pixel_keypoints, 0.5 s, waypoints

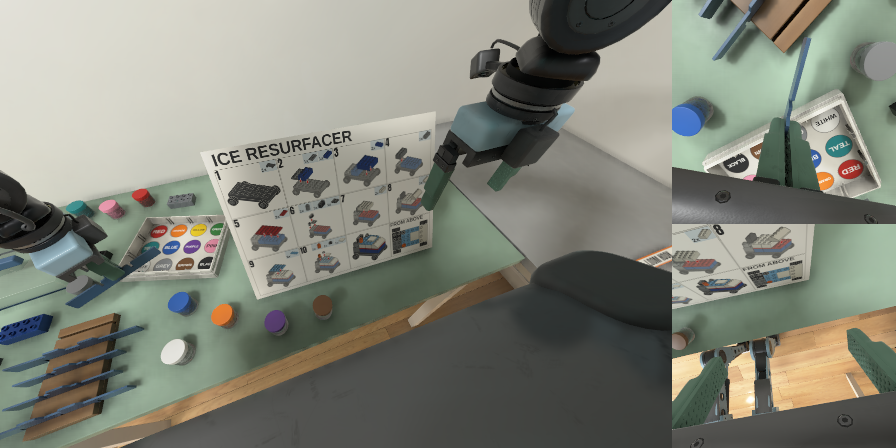R 189 -49 328, 0 60 80, 95 -26 19, 110. L -411 87 412, -1 60 80, -77 -51 38, 2. Base. Camera 477, 0 -60 -80

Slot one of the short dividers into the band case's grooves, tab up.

R679325500589465500662434500 L297453679333512630341513650 B500500500
